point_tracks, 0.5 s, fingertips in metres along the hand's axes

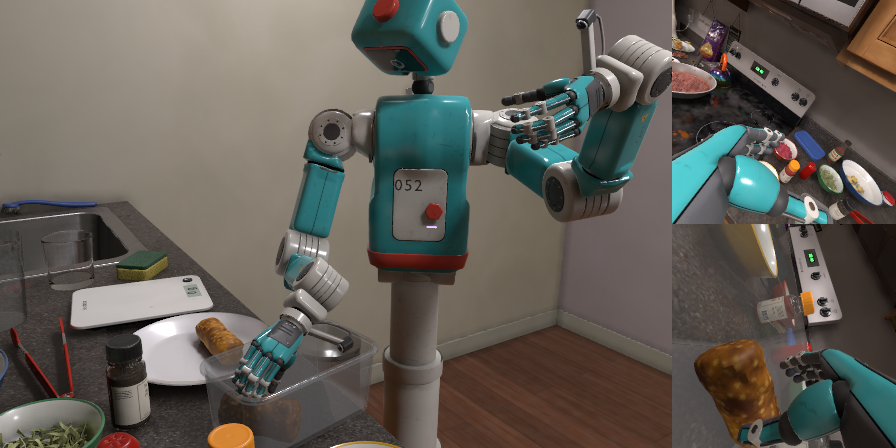R -94 212 734, -44 89 5, -23 -6 -97, 57, tips 12 -4 82, 14 62 83, 3 62 83, -9 63 80, -18 64 70. L 182 -116 595, -96 18 23, 13 -44 89, 63, tips 10 8 81, 14 -69 82, 3 -70 83, -8 -70 80, -19 -69 68. Camera 455, 0 -97 -26
0: (302.4, 306.8, 0.728)
1: (270.7, 384.9, 0.771)
2: (248.9, 398.4, 0.697)
3 thumb: (0.012, -0.004, 0.082)
4 index: (0.014, 0.062, 0.083)
5 middle: (0.003, 0.062, 0.083)
6 ring: (-0.009, 0.063, 0.080)
7 little: (-0.018, 0.064, 0.070)
10: (639.7, 81.5, 0.567)
11: (507.8, 99.0, 0.632)
12: (519.3, 121.2, 0.558)
13 thumb: (0.010, 0.008, 0.081)
14 index: (0.014, -0.069, 0.082)
15 middle: (0.003, -0.070, 0.083)
16 ring: (-0.008, -0.070, 0.080)
17 little: (-0.019, -0.069, 0.068)

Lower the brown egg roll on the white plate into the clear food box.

0: (273.9, 243.1, 0.764)
1: (262.7, 325.3, 0.809)
2: (231.9, 332.2, 0.741)
3 thumb: (0.010, -0.001, 0.082)
4 index: (0.014, 0.063, 0.083)
10: (639.6, 81.5, 0.568)
11: (507.8, 99.1, 0.633)
12: (519.3, 121.2, 0.559)
